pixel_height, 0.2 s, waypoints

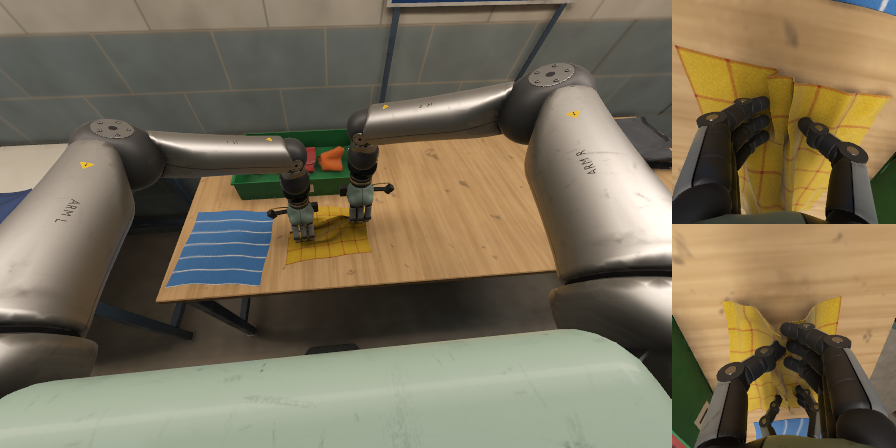R 69 583 436, 1 100 -6, 10 -7 -99, 0, tips 0 -7 142, 23 5 144, 0 10 146, -23 5 144. L -107 639 415, -1 100 -2, -17 2 99, 32, tips 0 26 144, 23 -25 147, 0 -24 147, -23 -24 146. Base. Head -5 55. Camera 657, 0 82 57, 100 0 0

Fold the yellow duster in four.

R356215073t500505498i500500500m500494498r500500501 L303230016500500500513t500508501i500498500m500496500r500495500 B500500500
